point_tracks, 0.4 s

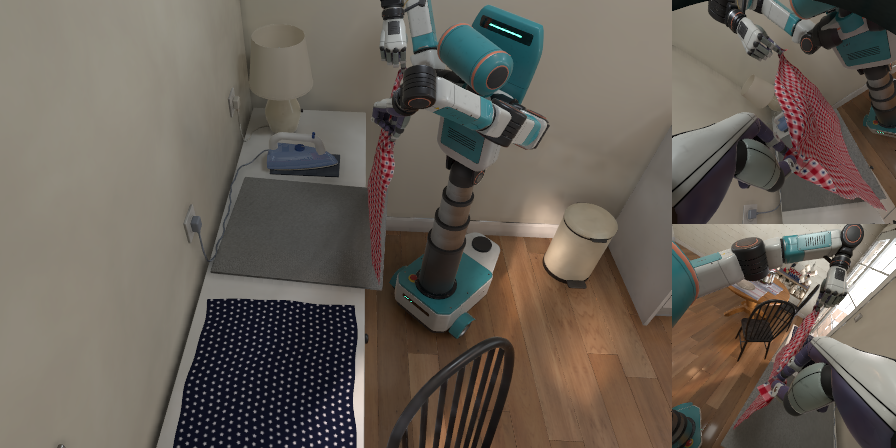R 194 -468 1525, 16 67 72, -10 74 -67, 0, tips 22 46 119, 21 61 122, 7 36 87, -9 32 82, -19 33 74. L 136 -216 1278, -17 74 65, 22 67 -71, 0, tips 22 -48 118, 21 -62 123, 7 -36 87, -9 -31 79, -19 -32 72. Camera 1309, 2 -70 -71
0: (397.3, 28.2, 1.438)
1: (400.2, 64.5, 1.531)
2: (400.1, 68.1, 1.518)
3: (0.022, 0.046, 0.119)
4: (0.021, 0.061, 0.122)
5: (0.007, 0.036, 0.087)
6: (-0.009, 0.032, 0.082)
7: (-0.019, 0.033, 0.074)
10: (401.1, 93.2, 1.200)
11: (390.3, 138.8, 1.271)
12: (388.0, 134.4, 1.285)
13: (0.022, -0.048, 0.118)
14: (0.021, -0.062, 0.123)
15: (0.007, -0.036, 0.087)
16: (-0.009, -0.031, 0.079)
17: (-0.019, -0.032, 0.072)

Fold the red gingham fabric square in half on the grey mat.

0: (397.3, 28.0, 1.438)
1: (400.1, 64.3, 1.532)
2: (400.0, 67.9, 1.519)
3: (0.022, 0.050, 0.117)
4: (0.021, 0.059, 0.122)
6: (-0.009, 0.031, 0.081)
7: (-0.018, 0.033, 0.075)
10: (401.1, 93.2, 1.201)
11: (390.3, 138.7, 1.272)
12: (388.0, 134.3, 1.286)
13: (0.023, -0.053, 0.116)
14: (0.022, -0.059, 0.122)
16: (-0.009, -0.031, 0.078)
17: (-0.018, -0.033, 0.072)
